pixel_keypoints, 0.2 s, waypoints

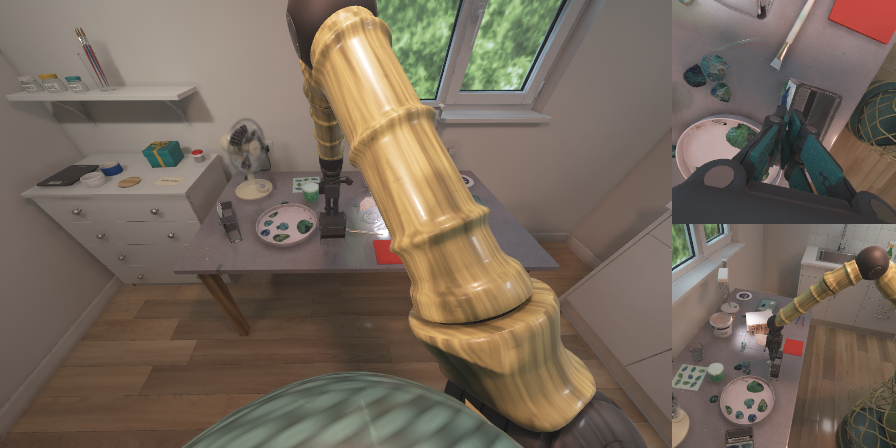R -17 -54 931, 0 74 67, 7 67 -74, 4. Base. Head -24 42. Camera 1489, 0 -74 -67

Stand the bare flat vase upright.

R495442499495474507495484491 B500500500
